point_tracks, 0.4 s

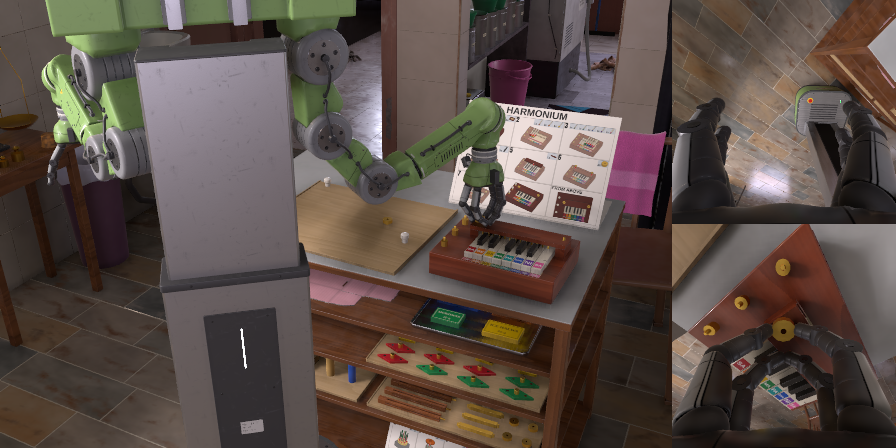R 359 -15 1821, 7 92 39, 91 -22 35, 21, tips 19 -19 147, 18 18 146, -18 6 146, -18 -6 146. L -624 -121 1848, 3 89 45, 99 -10 13, 126, tips 18 74 147, 18 -74 147, -18 -74 147, -18 74 147. Base. Camera 1715, -4 -89 -45
0: (483.0, 170.2, 1.774)
1: (475.3, 218.7, 1.814)
2: (489.5, 215.1, 1.828)
3: (0.019, -0.019, 0.147)
4: (0.018, 0.018, 0.146)
5: (-0.018, 0.006, 0.146)
6: (-0.018, -0.006, 0.146)
10: (73.0, 127.7, 1.794)
11: (112.6, 171.1, 1.858)
12: (51.6, 176.7, 1.839)
13: (0.018, 0.074, 0.147)
14: (0.018, -0.074, 0.147)
15: (-0.018, -0.074, 0.147)
16: (-0.018, 0.074, 0.147)
base: (0.000, 0.000, 0.000)

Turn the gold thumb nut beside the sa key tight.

0: (483.8, 169.8, 1.775)
1: (477.6, 219.4, 1.809)
2: (490.3, 213.0, 1.837)
3: (0.019, -0.025, 0.146)
4: (0.018, 0.024, 0.146)
5: (-0.018, 0.014, 0.145)
6: (-0.018, -0.013, 0.146)
10: (73.0, 127.7, 1.794)
11: (112.6, 171.1, 1.857)
12: (51.7, 176.6, 1.838)
